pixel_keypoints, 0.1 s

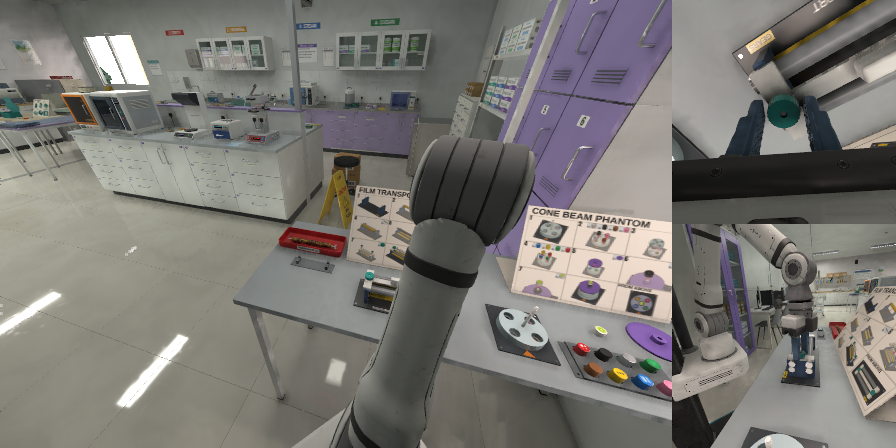R 296 196 694, 0 83 56, -74 -37 56, 35. Base. Camera 638, 0 -83 -55

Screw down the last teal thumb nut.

R607551500604600510589591491 B500500500
